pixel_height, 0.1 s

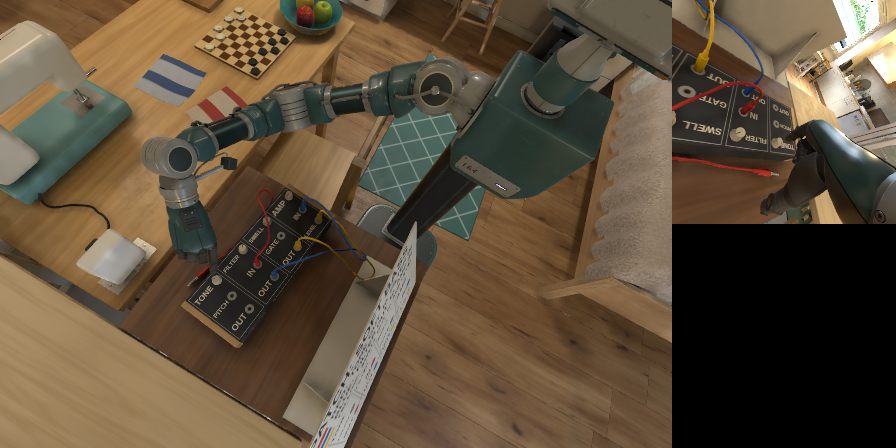R -197 697 205, -15 98 -15, 47 -6 -88, 64, tips 15 -7 124, 15 100 125, 7 44 74, -10 40 66, -21 39 60. Base. Camera 796, 13 92 37, 99 -13 0

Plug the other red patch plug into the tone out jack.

R197249095496489516499t500500500i500500500m500500500r500500500l500500500 B500500500
